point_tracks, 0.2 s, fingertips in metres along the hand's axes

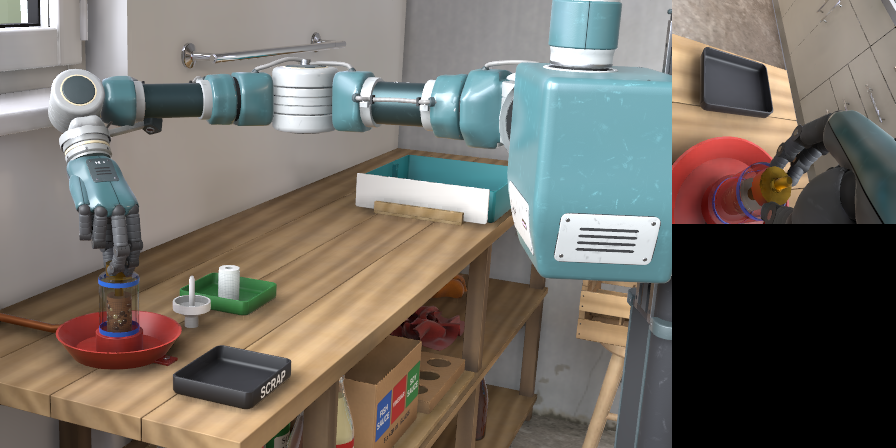R -290 50 1284, -7 97 24, 56 24 -79, 23, tips 15 28 124, 24 68 125, 5 64 124, -10 43 56, -22 42 51. Base. Camera 502, 4 -97 -25
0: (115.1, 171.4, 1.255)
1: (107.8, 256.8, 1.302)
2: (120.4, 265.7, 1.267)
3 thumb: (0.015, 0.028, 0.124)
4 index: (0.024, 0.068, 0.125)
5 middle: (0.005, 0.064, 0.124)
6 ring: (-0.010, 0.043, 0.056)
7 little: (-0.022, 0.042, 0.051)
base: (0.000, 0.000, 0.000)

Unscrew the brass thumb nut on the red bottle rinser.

0: (116.7, 173.9, 1.254)
1: (110.5, 259.8, 1.299)
2: (124.3, 267.6, 1.269)
3 thumb: (0.017, 0.028, 0.124)
4 index: (0.023, 0.069, 0.125)
5 middle: (0.004, 0.064, 0.124)
6 ring: (-0.011, 0.042, 0.056)
7 little: (-0.021, 0.041, 0.051)
